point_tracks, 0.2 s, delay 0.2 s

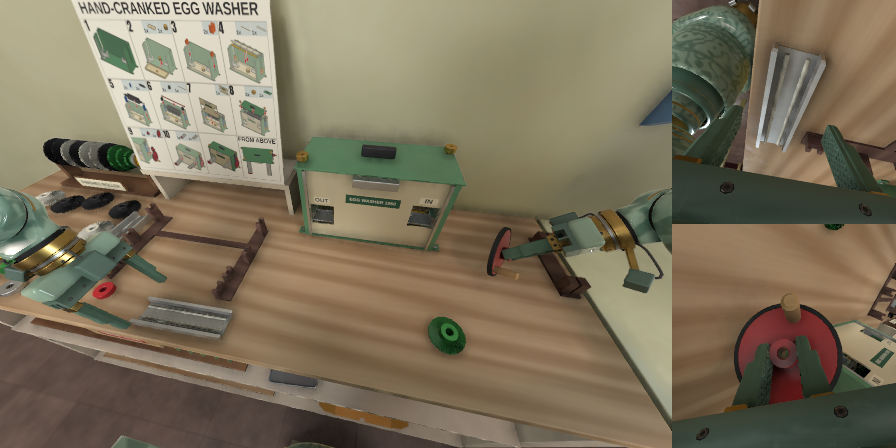R 359 62 458, -69 37 62, -71 -18 -69, 24. L -353 135 405, 40 69 60, 16 -70 70, 78. Base. Head 11 45. Camera 453, 0 -71 -71
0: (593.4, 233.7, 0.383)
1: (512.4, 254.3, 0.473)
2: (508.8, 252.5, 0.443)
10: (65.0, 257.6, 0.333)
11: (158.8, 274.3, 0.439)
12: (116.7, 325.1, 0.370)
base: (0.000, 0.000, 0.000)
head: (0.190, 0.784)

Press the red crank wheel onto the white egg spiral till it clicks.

0: (578.9, 223.3, 0.405)
1: (501.1, 239.9, 0.489)
2: (500.4, 241.4, 0.474)
10: (64.7, 257.7, 0.333)
11: (158.6, 274.4, 0.439)
12: (116.5, 325.2, 0.370)
